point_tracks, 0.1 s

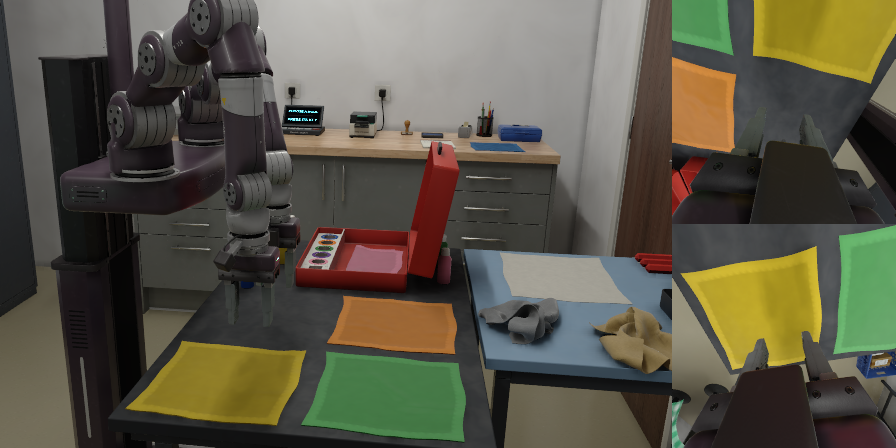R -147 159 1112, -2 96 29, 99 5 -12, 50. L -121 109 1280, -1 96 28, -99 -4 12, 49. Base. Camera 586, 1 -96 -28
0: (248.1, 249.6, 1.078)
1: (230.1, 313.8, 1.117)
2: (269.4, 316.7, 1.108)
10: (273.0, 219.8, 1.246)
11: (256.9, 277.0, 1.284)
12: (291.2, 278.8, 1.276)
base: (0.000, 0.000, 0.000)

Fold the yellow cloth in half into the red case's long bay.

0: (230.6, 263.2, 1.047)
1: (212.6, 328.9, 1.085)
2: (252.9, 332.0, 1.076)
10: (259.7, 230.6, 1.216)
11: (243.6, 288.9, 1.253)
12: (278.7, 290.9, 1.244)
